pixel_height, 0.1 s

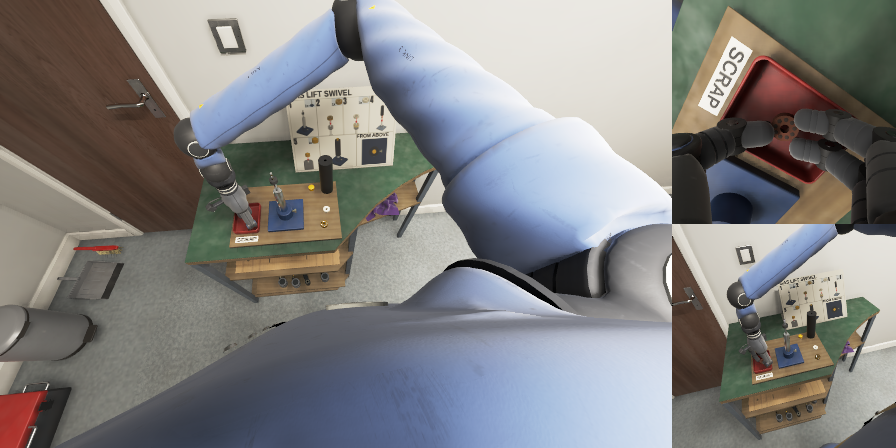R -322 735 425, 0 100 -1, -58 0 82, 16, tips 0 -21 159, 15 18 160, -15 16 160. Base. Camera 766, 0 88 48, 100 0 0

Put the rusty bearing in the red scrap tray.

R248218024500500500486t500508496i500491495m500495498 B500500500
